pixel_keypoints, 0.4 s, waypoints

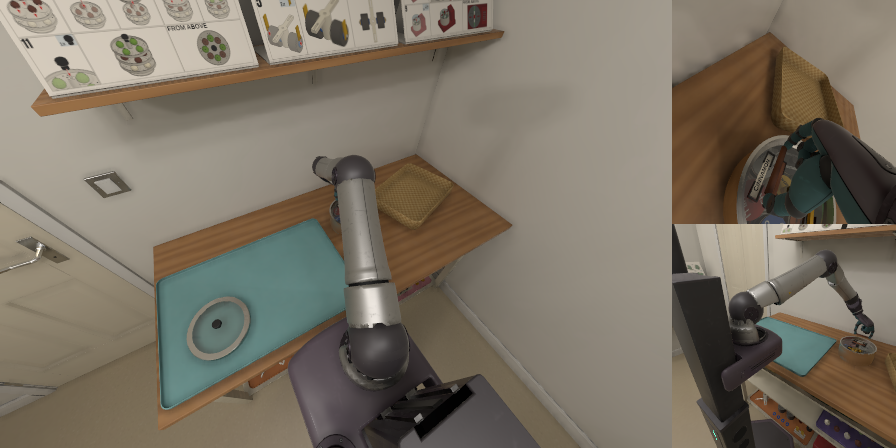R 43 -133 1048, 0 64 77, 90 -34 28, 44, tips 15 6 124, 14 87 125, 6 44 66, -10 41 60, -21 41 54. Base. Camera 1705, 0 -64 -77

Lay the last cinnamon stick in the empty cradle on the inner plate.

R508432520503465520512460516t500506500i500493500m500500500r500500500l500500500
